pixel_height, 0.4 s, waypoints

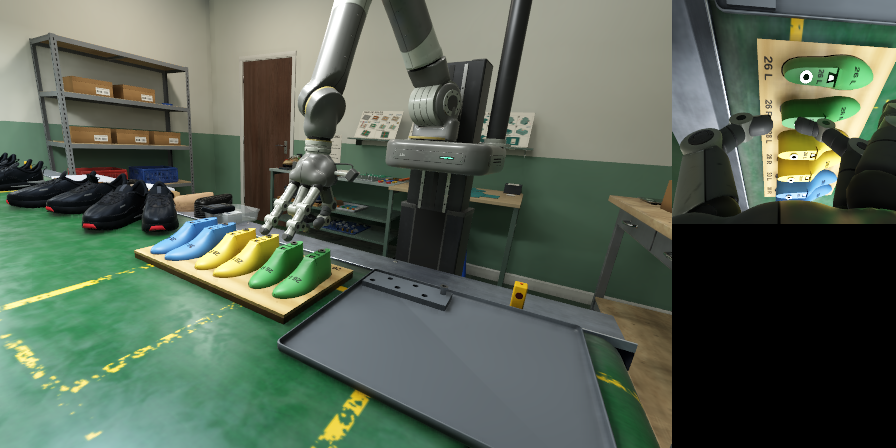R -44 204 713, -3 100 -4, -52 -5 -85, 26, tips 0 -26 158, 30 124 157, 0 24 160, -30 125 157. Base. Camera 317, 2 26 97, 100 -7 0

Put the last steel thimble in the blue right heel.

R371238113500500499499t500500500i500500500m500500499r500501500 B500500500
